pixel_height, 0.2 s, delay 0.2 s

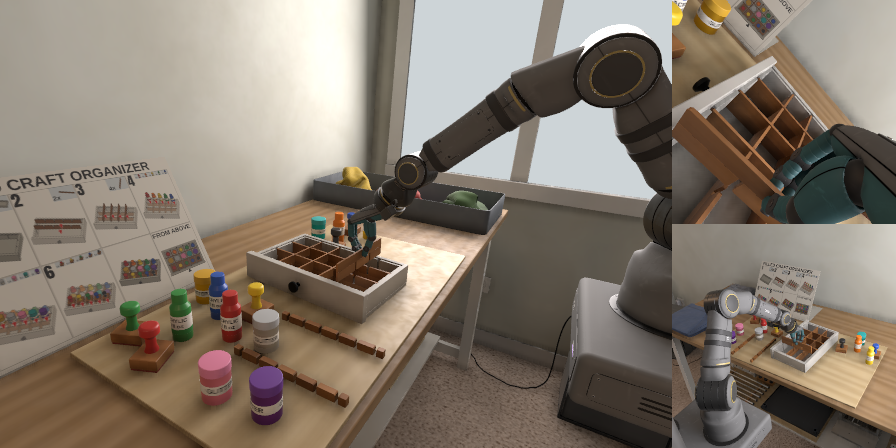R 67 317 759, 3 100 3, -79 1 62, 0, tips 12 33 104, 17 44 104, 3 45 105. Base. Camera 421, 1 32 95, 100 -4 0

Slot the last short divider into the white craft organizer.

R360256091500500500501t501515494i499490495m500496498 B500500500
